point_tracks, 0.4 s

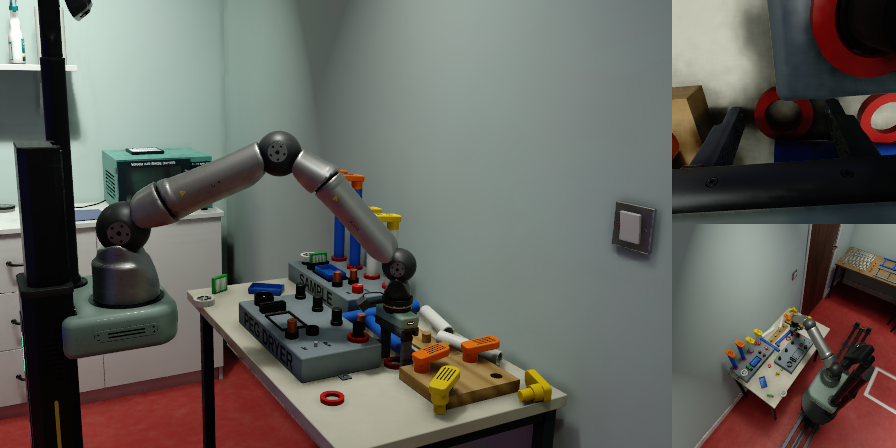R 135 309 1578, -2 97 22, -47 -21 86, 70. Base. Camera 662, 2 -98 -22
0: (396.1, 308.3, 1.551)
1: (404.7, 365.6, 1.539)
2: (383.5, 350.8, 1.616)
base: (0.000, 0.000, 0.000)

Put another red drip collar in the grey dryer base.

0: (396.0, 308.6, 1.551)
1: (401.7, 363.8, 1.549)
2: (386.2, 353.0, 1.606)
